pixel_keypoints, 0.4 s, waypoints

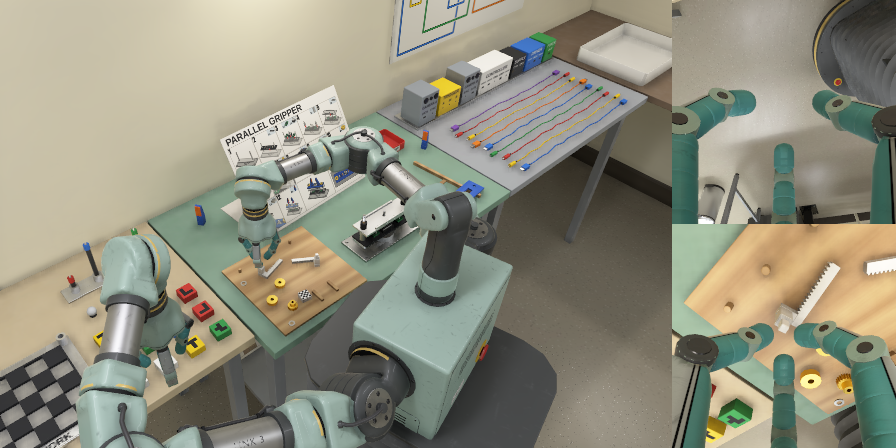R -191 84 1464, -2 74 68, 86 36 -36, 20, tips 0 -18 147, 15 9 146, -16 9 146. L -285 230 970, -3 74 67, 55 -55 63, 50, tips 0 33 147, 29 -16 147, -29 -17 146. Base. Camera 1130, 3 -74 -67

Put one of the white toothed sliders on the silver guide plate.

R421496501419545500429551502i500500500m501499500 L316636500346680502313727498t500500500i500500500m500500500 B500500500
